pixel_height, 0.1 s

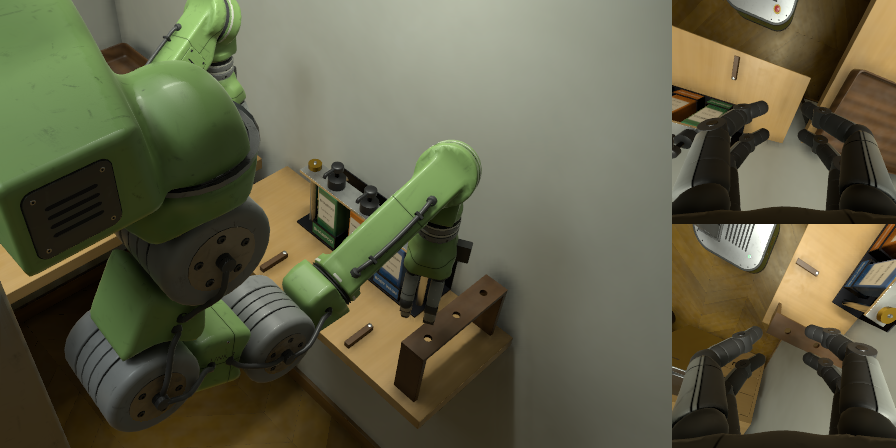R 172 860 709, 0 100 0, 29 0 96, 47, tips 18 -31 147, 18 31 146, -18 31 147, -18 -31 146. L -171 861 1074, 0 100 0, -88 0 48, 36, tips 19 26 146, 18 -25 147, -18 -25 147, -18 25 146. Base. Camera 1089, 3 71 71, 100 -5 0

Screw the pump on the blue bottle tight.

done
